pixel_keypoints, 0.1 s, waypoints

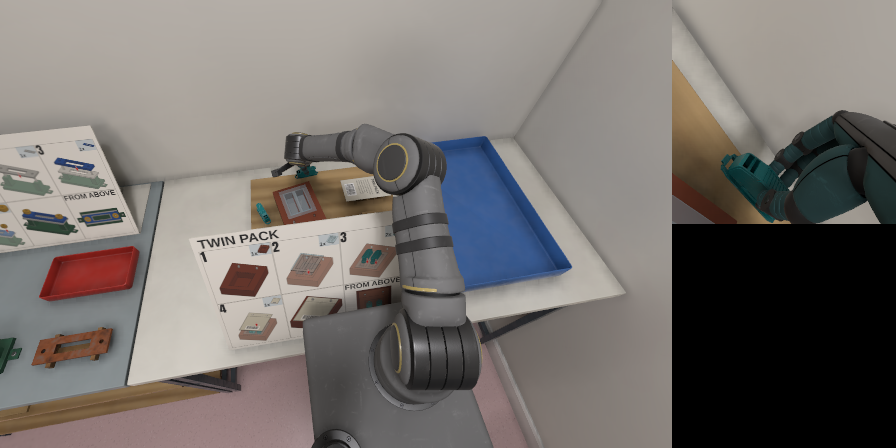R -92 -168 891, 16 47 87, -23 -83 50, 12, tips 13 27 104, 18 51 106, 4 52 105. Base. Head -10 57. Camera 732, 0 -54 -84

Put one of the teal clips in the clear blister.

R458375455469415475466408465t501508498i499495498m500498499 B500500500 E500499
